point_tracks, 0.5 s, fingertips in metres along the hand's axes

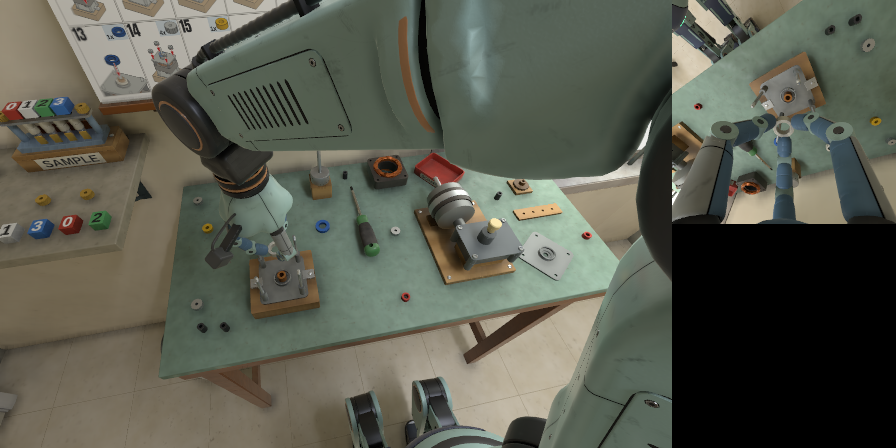R -99 35 492, 6 58 81, -67 -58 46, 22, tips 0 -19 147, 16 9 147, -16 10 146. Base. Camera 571, 0 -59 -81
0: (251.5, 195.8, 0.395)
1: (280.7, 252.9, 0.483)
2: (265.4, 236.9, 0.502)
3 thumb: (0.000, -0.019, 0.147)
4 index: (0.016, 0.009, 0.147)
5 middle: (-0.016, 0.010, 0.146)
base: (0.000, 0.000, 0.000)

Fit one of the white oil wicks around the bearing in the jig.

0: (259.5, 225.2, 0.446)
1: (281.2, 269.5, 0.537)
2: (272.5, 259.4, 0.550)
3 thumb: (0.000, -0.017, 0.146)
4 index: (0.013, 0.008, 0.146)
5 middle: (-0.014, 0.009, 0.145)
